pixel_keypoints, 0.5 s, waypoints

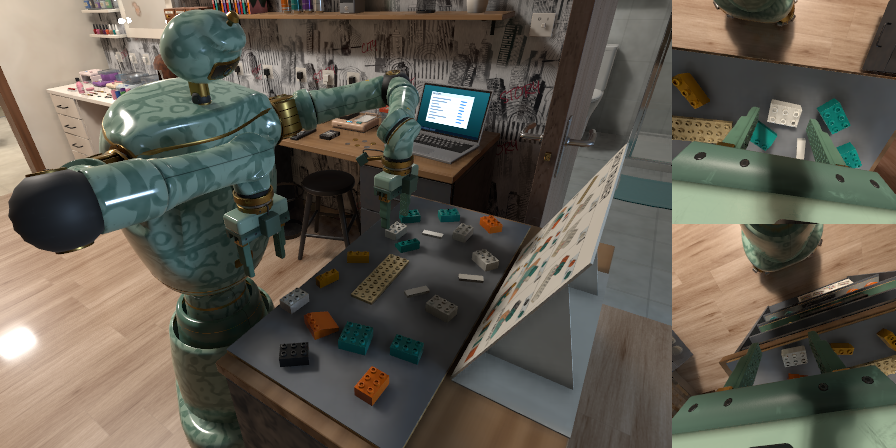R -137 70 783, 5 85 52, 67 -41 62, 66. L 140 -17 963, 4 86 51, 66 -41 63, 66. Base. Camera 544, -5 -86 -51

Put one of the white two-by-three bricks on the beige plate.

R408487495400583494435552495 L560418500 B500500500
